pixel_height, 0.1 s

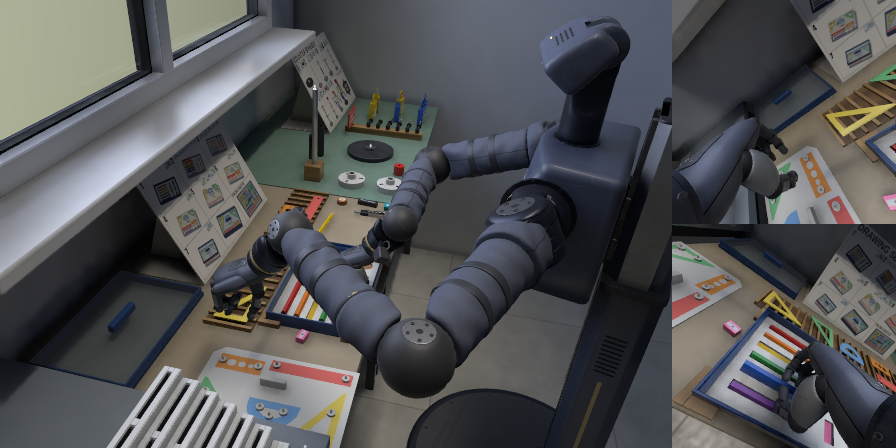R 39 795 990, -3 99 -11, -97 0 25, 0, tips 18 35 106, 19 56 108, 7 45 64, -10 41 58, -22 41 52. L -153 685 812, 0 100 0, 97 0 -24, 16, tips 15 -25 124, 15 -69 125, 6 -43 74, -10 -40 66, -21 -39 59. Base. Camera 816, 2 52 85, 100 -3 0

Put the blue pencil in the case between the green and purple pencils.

R341299020500500501499t500503498i501496498m500500500r500500500l501500500 L238310132500500500499t500500500i500500500m500500500r500500500l500500500
